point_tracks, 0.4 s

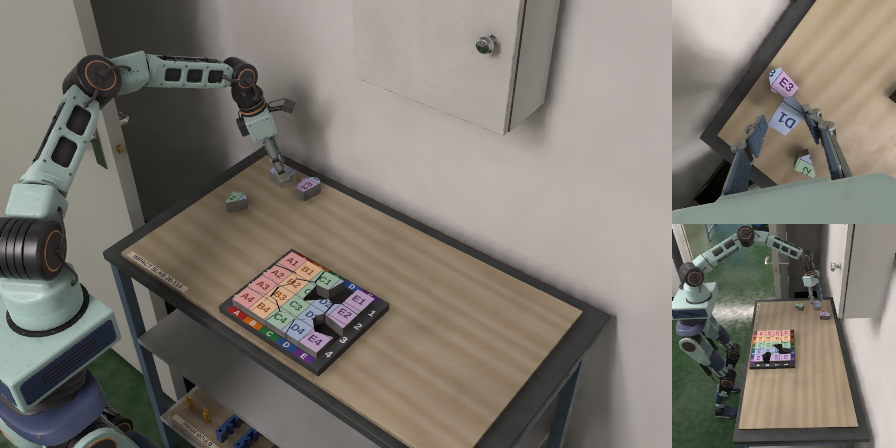R -139 -146 1969, 28 68 68, 24 64 -73, 61. Base. Camera 2094, -3 -76 -65
0: (262.1, 127.5, 1.887)
1: (275.9, 154.7, 1.999)
2: (281.9, 174.0, 1.939)
base: (0.000, 0.000, 0.000)

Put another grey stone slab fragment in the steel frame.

0: (277.8, 150.2, 1.814)
1: (298.8, 182.1, 1.910)
2: (289.9, 201.2, 1.857)
